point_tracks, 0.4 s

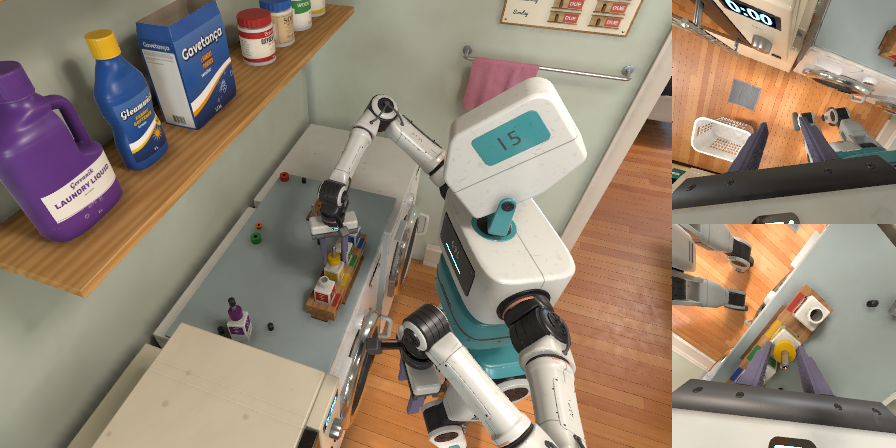R -5 103 1272, 2 71 71, -98 15 -13, 46. L 154 355 889, 1 71 71, -14 -70 70, 60. Base. Camera 1121, -1 -71 -71
0: (332.5, 229.6, 1.187)
1: (344.0, 255.4, 1.276)
2: (322.5, 258.9, 1.268)
10: (414.6, 364.4, 0.803)
11: (403.0, 373.0, 0.916)
12: (412.8, 410.0, 0.861)
base: (0.000, 0.000, 0.000)

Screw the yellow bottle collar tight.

0: (332.1, 229.6, 1.187)
1: (337.6, 249.6, 1.293)
2: (328.3, 264.9, 1.251)
